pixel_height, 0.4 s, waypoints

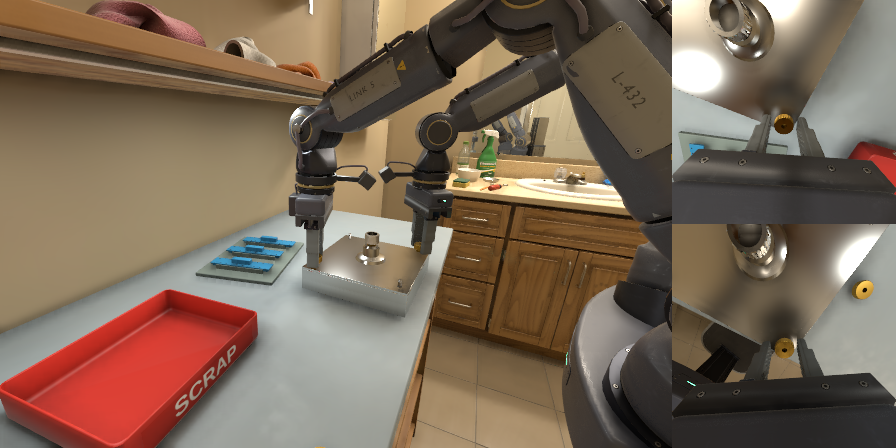R 184 238 600, 0 100 0, -19 0 98, 35. L -31 237 527, 0 100 1, -12 1 -99, 34. Base. Camera 301, 1 31 95, 100 -3 0

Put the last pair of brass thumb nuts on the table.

R420243063500611500500 L314254064500611501500
